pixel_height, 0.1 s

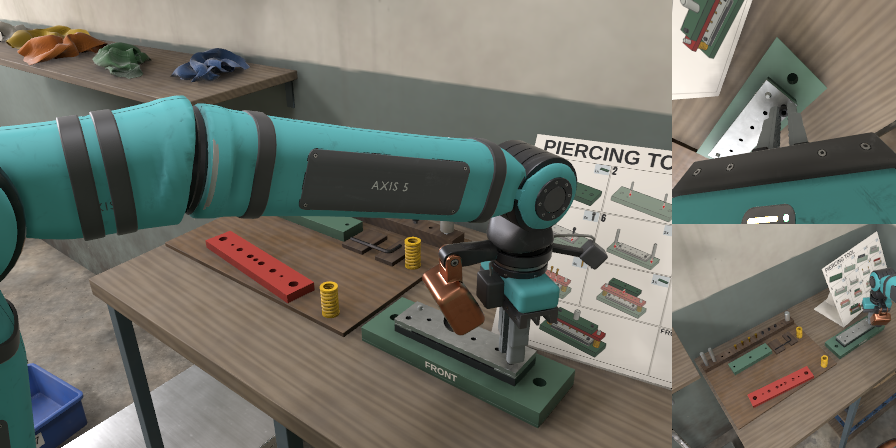R 190 501 623, 0 100 1, 20 1 -98, 11. Base. Camera 572, -3 45 89, 100 6 0

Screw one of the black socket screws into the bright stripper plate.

R510351064500500500489 B500500500
